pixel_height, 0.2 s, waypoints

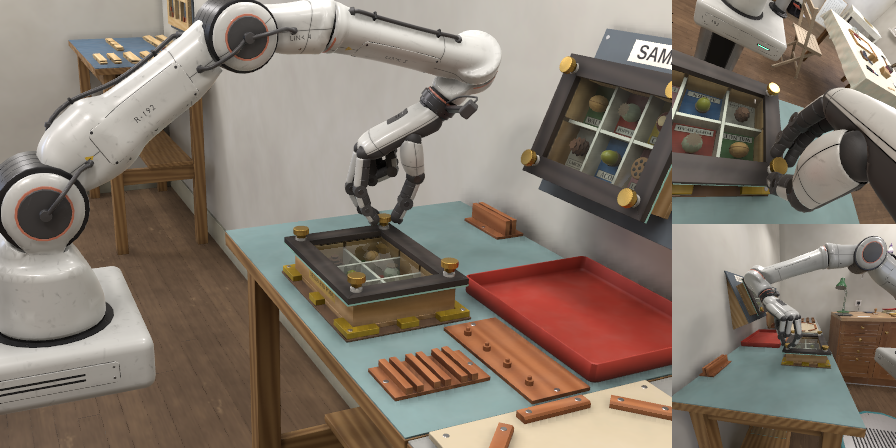R 91 459 1365, 0 100 1, -100 0 4, 18, tips 22 48 176, 34 87 177, 9 87 178, -15 61 79, -31 60 72. Base. Camera 555, 0 33 94, 100 -1 0

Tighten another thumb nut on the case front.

R385212095500478500502t500498500i500502500m500502500r500501500l501500500 B500500500
